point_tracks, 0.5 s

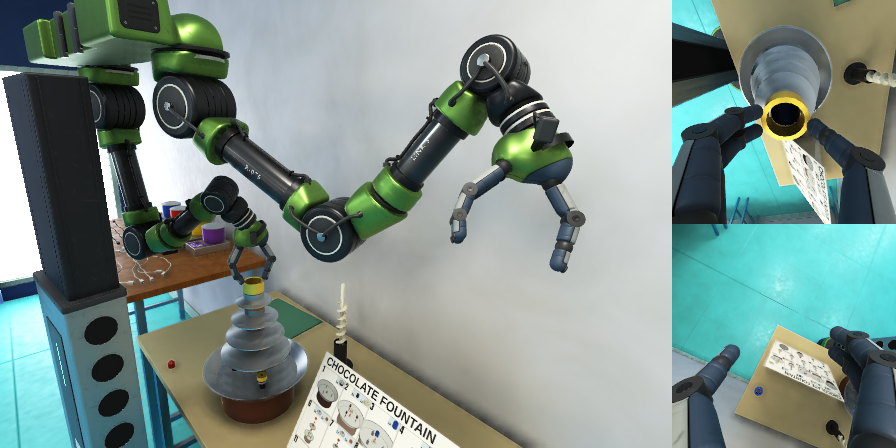R 205 23 445, -33 93 -17, -93 -29 25, 97, tips 0 -58 146, 12 56 147, -12 56 147. L -225 138 1000, -3 96 28, 92 -9 39, 47, tips 0 34 147, 12 -30 147, -12 -30 146. Base. Camera 810, 2 -96 -28
0: (531.3, 152.4, 0.465)
1: (559.5, 257.7, 0.431)
2: (457.6, 228.5, 0.459)
3: (0.000, -0.058, 0.146)
4: (0.012, 0.056, 0.147)
5: (-0.012, 0.056, 0.147)
10: (249.7, 231.8, 0.967)
11: (263.8, 272.7, 1.013)
12: (238.5, 276.2, 0.987)
13: (0.000, 0.034, 0.147)
14: (0.012, -0.030, 0.147)
15: (-0.012, -0.030, 0.146)
base: (0.000, 0.000, 0.000)

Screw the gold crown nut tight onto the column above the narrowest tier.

0: (530.5, 152.2, 0.465)
1: (558.7, 257.4, 0.431)
2: (456.9, 228.2, 0.460)
3: (0.000, -0.059, 0.146)
4: (0.012, 0.057, 0.147)
5: (-0.012, 0.057, 0.147)
10: (249.8, 237.0, 0.970)
11: (263.8, 277.8, 1.015)
12: (239.4, 281.0, 0.992)
13: (0.000, 0.032, 0.146)
14: (0.012, -0.030, 0.146)
15: (-0.012, -0.030, 0.147)
